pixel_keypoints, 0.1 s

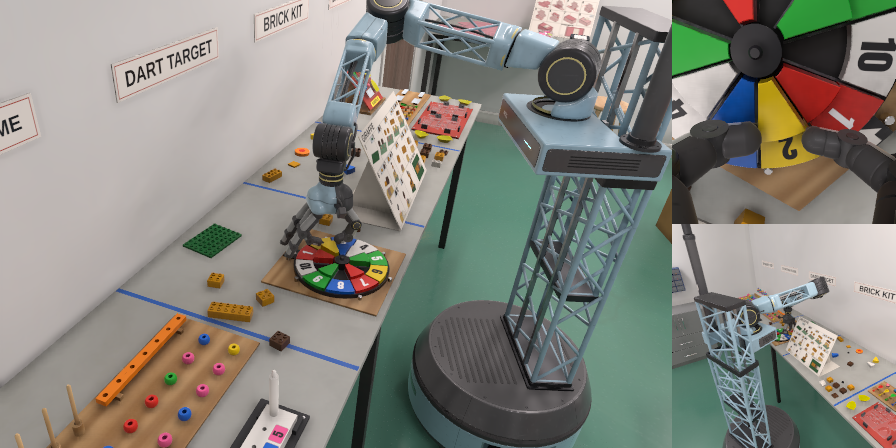R -22 49 1408, -6 87 49, -96 8 -25, 31, tips 0 -30 158, 30 105 171, 0 24 160, -30 107 171. Base. Camera 826, 6 -85 -53

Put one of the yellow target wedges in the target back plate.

R493467502497527500484530503t500503499i500501500m500496498r500500500
